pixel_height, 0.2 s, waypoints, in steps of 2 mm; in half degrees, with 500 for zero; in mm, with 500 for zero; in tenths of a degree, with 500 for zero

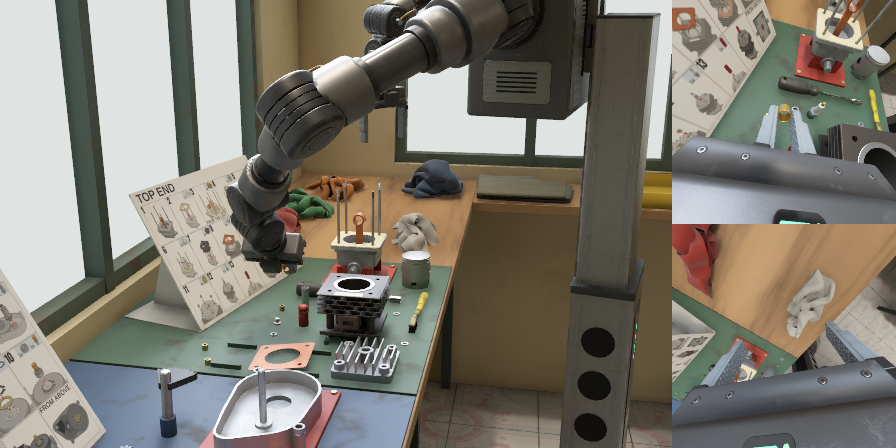R 117 346 1998, 0 100 0, 82 0 57, 110. L -107 516 1477, 17 64 74, 97 1 -23, 18. Base. Camera 1435, 0 28 96, 100 1 0

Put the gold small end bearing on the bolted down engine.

R382134544 L307249468526500493497 B500500500
